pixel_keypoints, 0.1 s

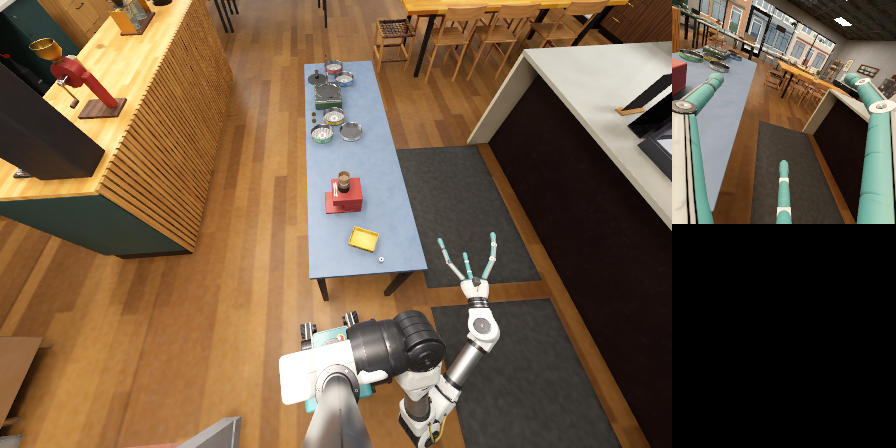R 485 76 867, 10 -85 53, 99 13 3, 175, tips 0 -96 200, 83 48 200, -83 48 200. Base. Camera 1086, -1 -47 -88

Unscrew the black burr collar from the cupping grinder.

R634575500602524500652534499 B508533528
